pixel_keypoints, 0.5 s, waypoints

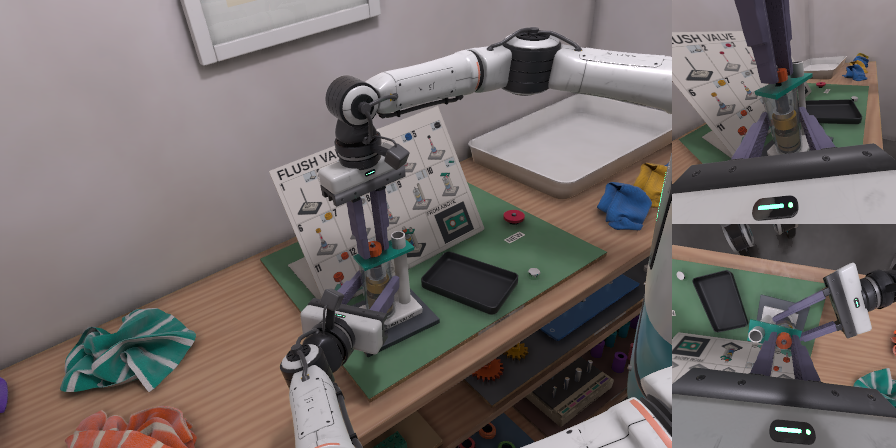R 63 37 813, 16 82 55, -86 39 -34, 27. L 74 104 857, 44 -39 81, 90 12 -43, 56. Base. Camera 682, -15 -82 -55

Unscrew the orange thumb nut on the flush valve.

R527438502535524501536533500 L512643503557595506521585502 B500500500
